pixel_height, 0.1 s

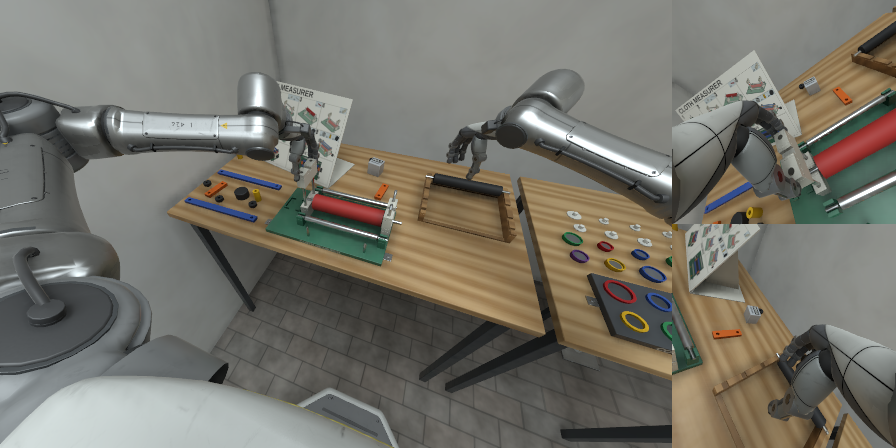R 339 357 544, 0 100 0, -16 0 99, 64, tips 12 11 134, 25 91 136, 7 91 136, -11 92 131. L -84 366 552, 2 100 0, -34 0 -94, 78, tips 11 -5 134, 26 -99 135, 7 -99 135, -11 -47 60. Base. Camera 540, 0 73 68, 100 0 0

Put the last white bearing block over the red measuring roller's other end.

R460165183500500500501t500500500i500500500m500500500r500500500 L305168169500500500486t501461494i499521499m499520498r500501500 B500500500
